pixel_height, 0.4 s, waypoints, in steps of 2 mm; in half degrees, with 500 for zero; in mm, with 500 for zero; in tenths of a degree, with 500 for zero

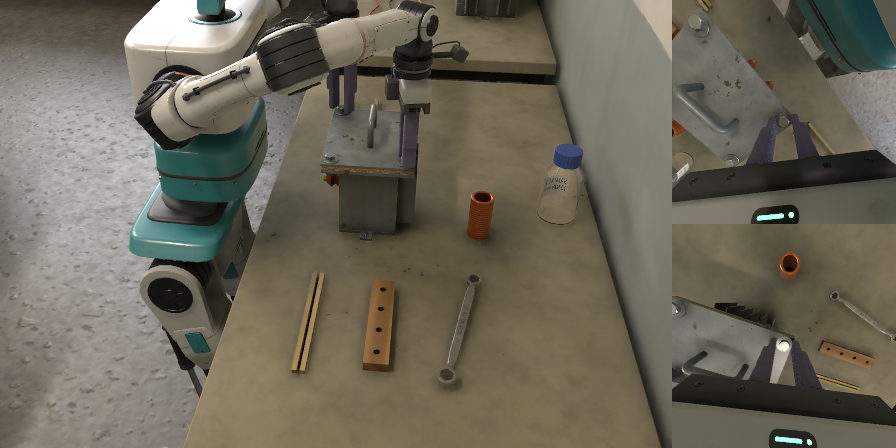R 130 696 1173, 0 100 0, 7 0 -100, 28. L 10 697 1386, 0 100 0, -79 0 61, 28. Base. Camera 1784, 0 59 81, 100 0 0

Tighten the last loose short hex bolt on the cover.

R406154544500400500500 L340103544499397500500 B500500500
